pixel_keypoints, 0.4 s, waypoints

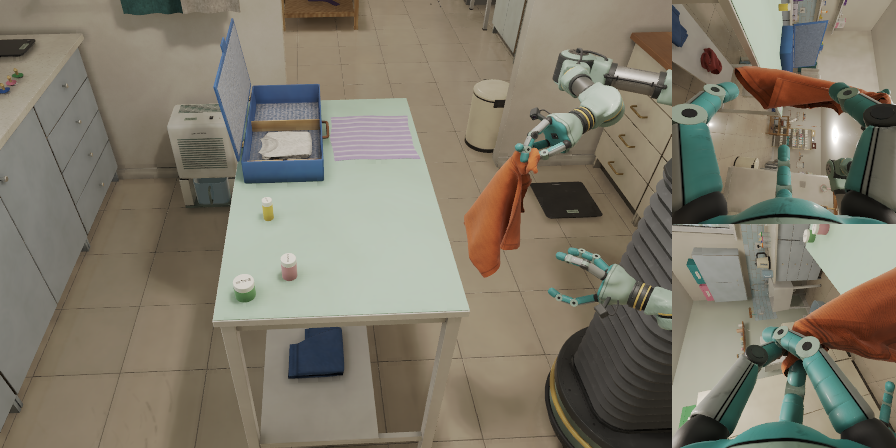R 418 -155 1207, -85 49 -16, 43 85 30, 22, tips 0 12 139, 1 -19 140, 25 7 133. L 530 100 1252, -77 -34 55, -39 -43 -82, 110, tips 0 63 147, 55 -32 147, -54 -31 147. Base. Camera 1855, -1 -75 -66

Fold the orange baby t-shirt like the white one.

R726360499680381499687410501t500503498i479507490m494483499 L779594499724546497726578501t500500500i501500500m500501500 B499500500
